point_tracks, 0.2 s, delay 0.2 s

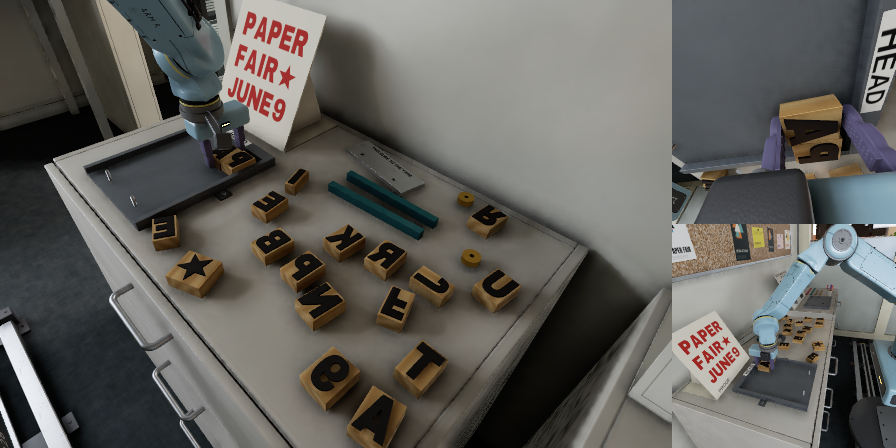R -223 -116 736, -2 74 67, 71 -46 53, 55. Base. Camera 434, 2 -74 -67
0: (198.4, 95.3, 0.655)
1: (193.1, 166.4, 0.716)
2: (229.3, 151.0, 0.756)
base: (0.000, 0.000, 0.000)

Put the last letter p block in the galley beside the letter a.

0: (195.4, 86.0, 0.643)
1: (190.3, 159.2, 0.704)
2: (227.2, 143.9, 0.743)
